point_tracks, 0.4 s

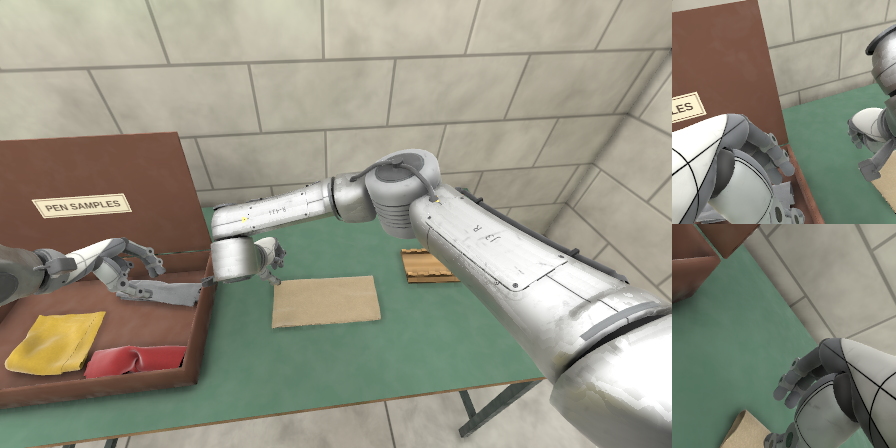R -156 126 773, 29 64 71, -11 -72 69, 35, tips 14 25 134, 25 76 136, 7 76 135, -11 43 72. L -361 110 577, 42 62 66, 13 68 -72, 34, tips 14 -25 135, 25 -76 135, 7 -76 136, -11 -44 71. Base. Camera 1511, 0 -73 -69
0: (252.9, 244.1, 0.688)
1: (275.1, 280.2, 0.755)
2: (275.7, 262.7, 0.792)
3: (0.014, 0.025, 0.134)
4: (0.025, 0.076, 0.136)
5: (0.007, 0.076, 0.135)
6: (-0.011, 0.043, 0.072)
10: (89.8, 244.3, 0.497)
11: (144.7, 291.7, 0.557)
12: (153.7, 268.7, 0.596)
13: (0.014, -0.025, 0.135)
14: (0.025, -0.076, 0.135)
15: (0.007, -0.076, 0.136)
16: (-0.011, -0.044, 0.071)
base: (0.000, 0.000, 0.000)

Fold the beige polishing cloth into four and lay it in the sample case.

0: (259.3, 248.6, 0.707)
1: (276.9, 284.6, 0.773)
2: (277.5, 267.3, 0.812)
6: (-0.011, 0.044, 0.071)
10: (89.8, 244.3, 0.497)
11: (144.6, 291.7, 0.557)
12: (153.7, 268.7, 0.596)
13: (0.015, -0.026, 0.135)
16: (-0.011, -0.044, 0.072)
